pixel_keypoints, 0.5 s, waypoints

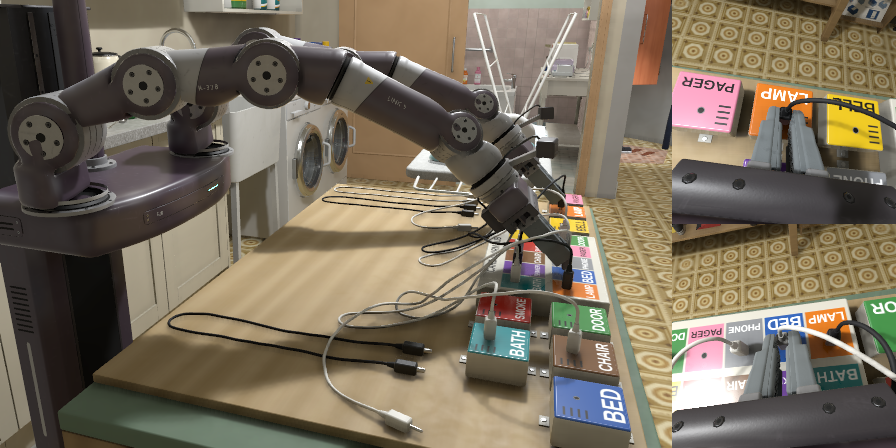R 320 40 845, 68 73 4, -28 31 -91, 12. L 424 -57 1140, 67 75 -1, -35 30 -89, 12. Base. Camera 390, 0 -95 -32

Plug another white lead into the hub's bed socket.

R666465504718553500720561512 L676397501716469508716464499 B500500500
